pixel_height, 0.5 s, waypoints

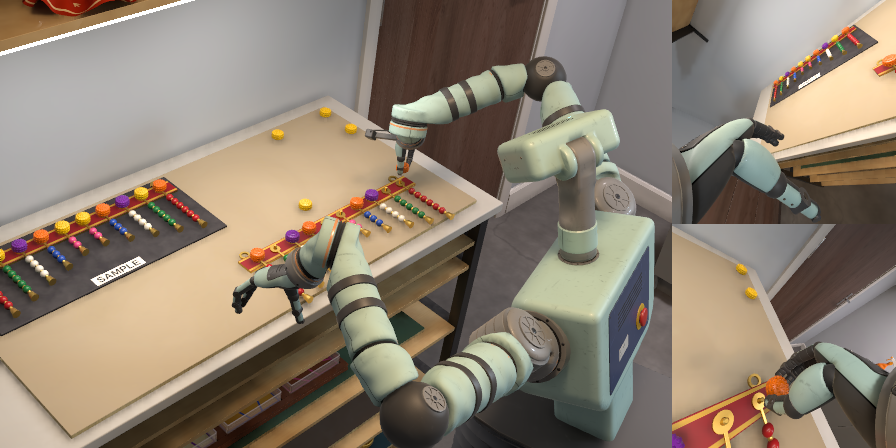R 254 1167 1738, 0 100 0, 27 0 96, 22, tips 13 22 104, 18 57 105, 3 56 105. L -13 1046 1110, 0 100 0, 97 0 -25, 81, tips 13 10 103, 18 -89 104, 3 -90 105. Base. Camera 1227, 5 61 79, 100 -9 0

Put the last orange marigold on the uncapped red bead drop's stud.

R400170053500499500485t501510497i500493498m500496499 L269310181 B500500500
